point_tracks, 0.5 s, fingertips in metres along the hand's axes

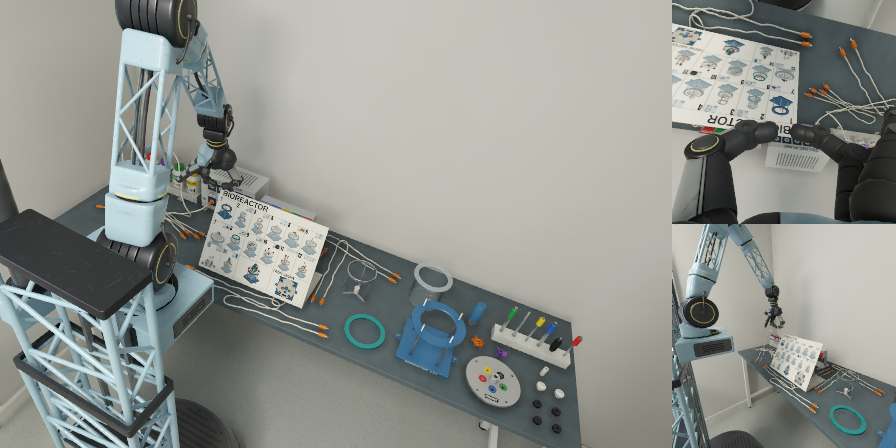R -388 -124 1462, -15 68 72, -96 -28 7, 14, tips 0 -20 157, 30 125 157, 0 18 160, -30 124 157. Base. Camera 2015, 17 -76 -62
0: (216.8, 157.4, 1.376)
1: (223.3, 187.0, 1.461)
2: (213.7, 184.3, 1.463)
3 thumb: (0.000, -0.020, 0.157)
4 index: (0.030, 0.125, 0.157)
5 middle: (0.000, 0.018, 0.160)
6 ring: (-0.030, 0.124, 0.157)
base: (0.000, 0.000, 0.000)

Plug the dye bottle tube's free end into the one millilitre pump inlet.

0: (217.0, 157.5, 1.376)
1: (223.5, 187.1, 1.461)
2: (213.9, 184.3, 1.463)
3 thumb: (0.000, -0.020, 0.158)
4 index: (0.030, 0.124, 0.157)
5 middle: (0.000, 0.018, 0.159)
base: (0.000, 0.000, 0.192)
